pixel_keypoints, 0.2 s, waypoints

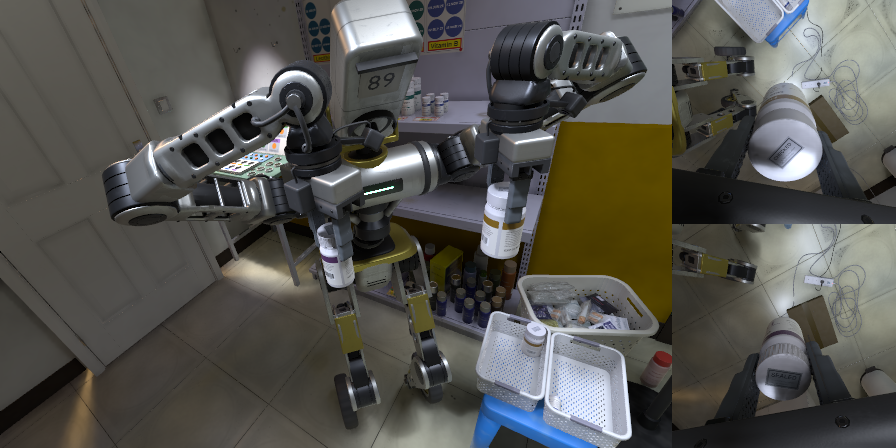R -4 29 460, 16 83 53, 65 31 -69, 42. L 258 -31 487, 16 83 53, 0 54 -84, 56. Base. Camera 1448, -15 -83 -53

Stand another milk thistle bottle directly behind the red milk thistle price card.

R477393474483503471506522485 L678332476676469486658438472 B500500500
